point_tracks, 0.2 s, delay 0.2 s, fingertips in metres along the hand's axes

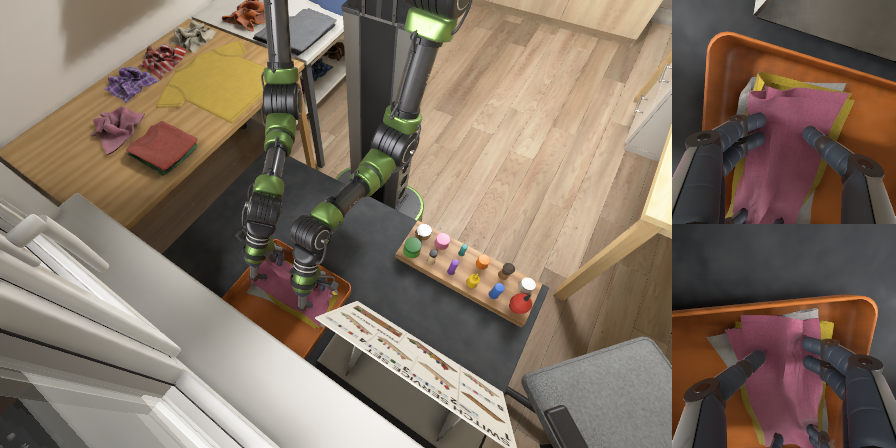R -193 129 1068, 11 52 85, 56 -73 38, 40, tips 0 -29 146, 12 28 146, -12 28 147. L -61 197 1017, 12 53 84, -41 80 -44, 40, tips 0 29 146, 12 -28 147, -12 -28 146. Base. Camera 1000, -7 -52 -85
0: (257.3, 248.3, 0.966)
1: (262.6, 275.4, 1.057)
2: (275.5, 259.3, 1.080)
3 thumb: (0.000, -0.029, 0.146)
4 index: (0.012, 0.028, 0.146)
5 middle: (-0.012, 0.028, 0.147)
10: (304.8, 276.4, 0.916)
11: (308.2, 303.5, 1.003)
12: (317.7, 284.3, 1.030)
13 thumb: (0.000, 0.029, 0.146)
14 index: (0.012, -0.028, 0.147)
15 middle: (-0.012, -0.028, 0.146)
base: (0.000, 0.000, 0.000)

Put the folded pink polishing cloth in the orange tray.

0: (257.9, 249.0, 0.971)
1: (263.0, 276.0, 1.061)
2: (275.9, 260.1, 1.083)
10: (305.1, 276.8, 0.919)
11: (308.4, 303.8, 1.007)
12: (317.9, 284.8, 1.034)
